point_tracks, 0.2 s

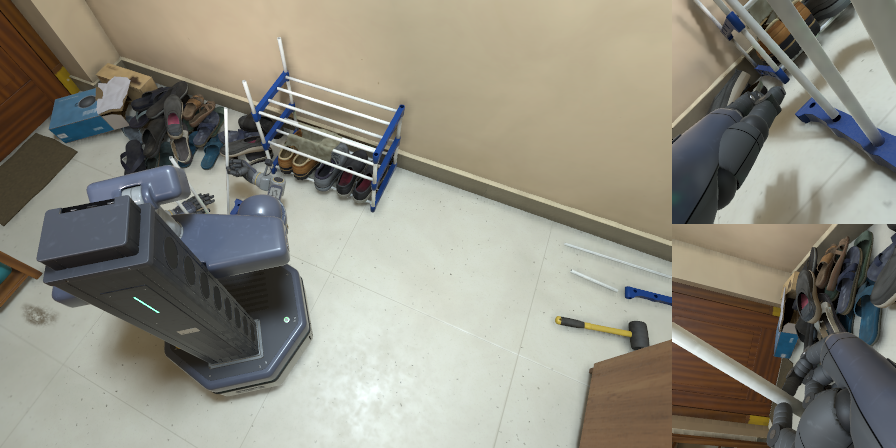R -465 -236 1627, -96 3 -29, -23 -68 70, 0, tips 18 37 105, 19 57 106, 6 45 63, -10 43 56, -22 42 51. L -617 -34 1784, 29 24 93, -66 75 1, 29, tips 56 -104 74, 27 -143 97, 4 -153 102, -18 -145 97, -40 -123 85. Base. Camera 1586, -5 -48 -88
0: (252.7, 166.7, 1.662)
1: (223.4, 167.6, 1.620)
2: (223.3, 164.8, 1.634)
3: (0.018, 0.037, 0.105)
4: (0.019, 0.057, 0.106)
5: (0.006, 0.045, 0.063)
6: (-0.010, 0.043, 0.056)
7: (-0.022, 0.042, 0.051)
10: (182.7, 208.5, 1.672)
11: (196.3, 219.7, 1.784)
12: (203.3, 211.6, 1.783)
13: (0.056, -0.104, 0.074)
14: (0.027, -0.143, 0.097)
15: (0.004, -0.153, 0.102)
16: (-0.018, -0.145, 0.097)
17: (-0.040, -0.123, 0.085)
base: (0.000, 0.000, 0.000)

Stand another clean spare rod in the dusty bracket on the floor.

0: (253.0, 167.3, 1.665)
1: (223.8, 168.2, 1.623)
2: (223.7, 165.4, 1.637)
3: (0.020, 0.053, 0.096)
4: (0.023, 0.040, 0.094)
10: (182.7, 208.5, 1.672)
11: (196.3, 219.6, 1.784)
12: (203.3, 211.6, 1.783)
16: (-0.018, -0.145, 0.098)
